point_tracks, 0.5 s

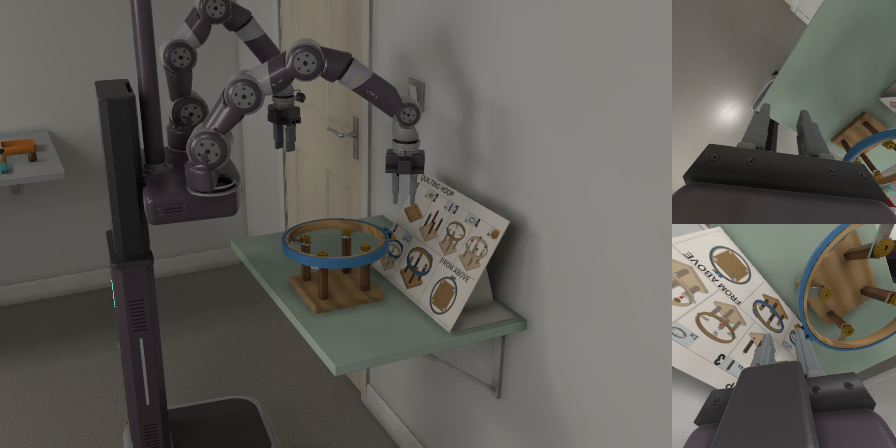R 171 -64 2055, 0 93 38, -99 -4 10, 31. L -154 -234 2456, 0 93 36, 73 25 -64, 39. Base. Camera 972, -1 -93 -37
0: (404.6, 151.6, 2.010)
1: (413.2, 197.8, 2.052)
2: (392.6, 197.0, 2.057)
10: (282.8, 105.5, 2.413)
11: (290.6, 146.7, 2.437)
12: (277.1, 143.1, 2.475)
base: (0.000, 0.000, 0.000)

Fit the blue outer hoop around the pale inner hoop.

done
